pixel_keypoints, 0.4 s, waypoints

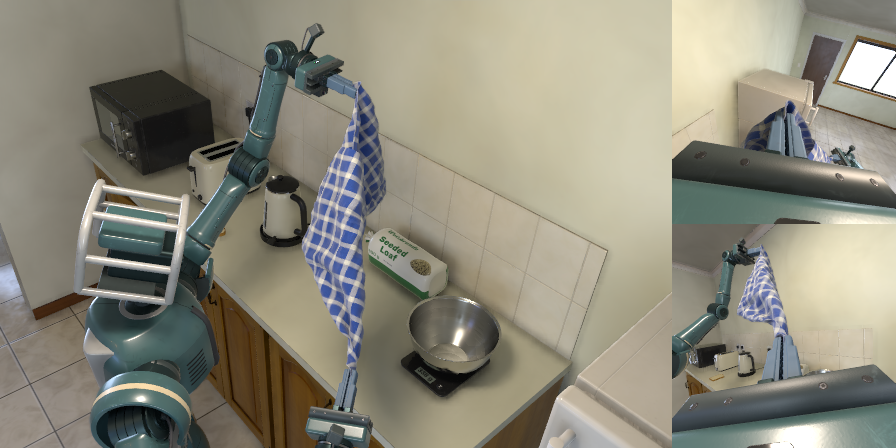R 27 291 1143, 22 -81 55, 95 6 -30, 2. L 38 -282 1276, 78 48 -40, -61 45 -65, 2. Camera 1321, 2 -82 -57

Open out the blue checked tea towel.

R505818587508723551516724554 L465262413514285410518282408
